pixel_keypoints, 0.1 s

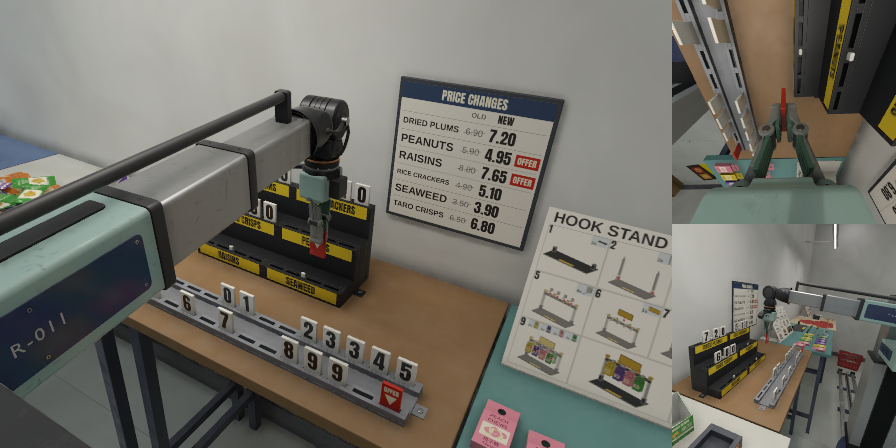R -33 20 903, -5 89 46, 50 -38 78, 5. Base. Camera 612, 5 -88 -46

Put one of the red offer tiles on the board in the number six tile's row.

R470405567466490567471484561 B500500500
